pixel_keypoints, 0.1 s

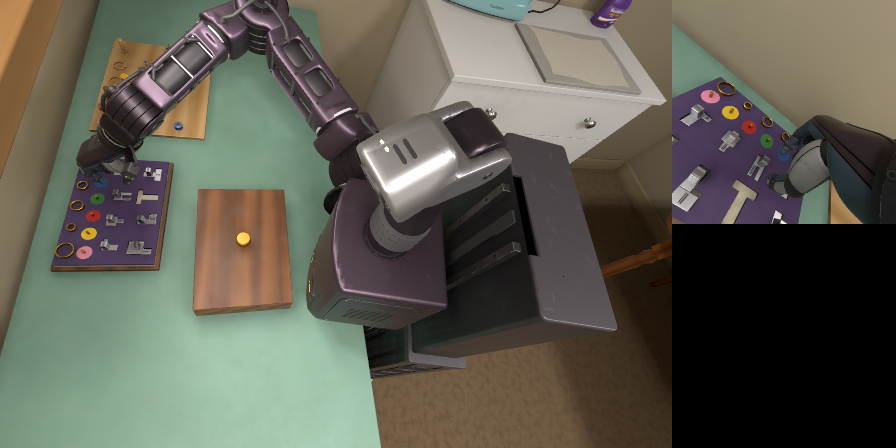R -428 -84 650, -16 45 88, -99 -2 -16, 17, tips 13 19 104, 13 59 106, 5 37 62, -8 34 55, -18 33 50. Base. Camera 1490, 23 -44 -87

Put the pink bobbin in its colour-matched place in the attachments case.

R242331537284399532260397529t500500500i500500500m500500500r500500500l500500499 B500500500
